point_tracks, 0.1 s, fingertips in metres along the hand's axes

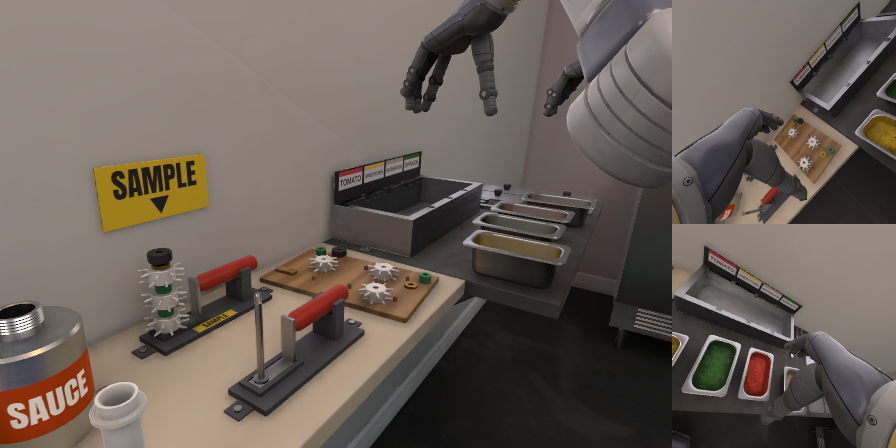R 502 -235 886, -1 95 30, -61 -25 75, 96, tips 15 -12 123, 21 106 124, 4 106 125, -13 107 122, -28 104 102. L 170 -171 609, -1 95 30, 61 25 -75, 96, tips 15 12 123, 21 -106 124, 4 -106 125, -13 -107 122, -28 -104 102. Base. Camera 1133, 2 -95 -30
0: (586.3, 49.1, 0.849)
1: (605.3, 112.3, 0.842)
2: (547.7, 109.6, 0.929)
3 thumb: (0.015, -0.012, 0.123)
4 index: (0.021, 0.106, 0.124)
5 middle: (0.004, 0.106, 0.125)
6 ring: (-0.013, 0.107, 0.122)
7 little: (-0.028, 0.104, 0.102)
10: (461.9, 12.4, 0.573)
11: (488.8, 106.0, 0.566)
12: (422.4, 103.0, 0.653)
13 thumb: (0.015, 0.012, 0.123)
14 index: (0.021, -0.106, 0.124)
15 middle: (0.004, -0.106, 0.125)
16 ring: (-0.013, -0.107, 0.122)
17 little: (-0.028, -0.104, 0.102)
base: (0.000, 0.000, 0.000)

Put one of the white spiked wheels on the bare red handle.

0: (585.4, 50.3, 0.855)
1: (604.4, 113.1, 0.847)
2: (547.2, 110.4, 0.935)
10: (462.0, 13.2, 0.578)
11: (488.6, 106.0, 0.570)
12: (422.7, 103.0, 0.658)
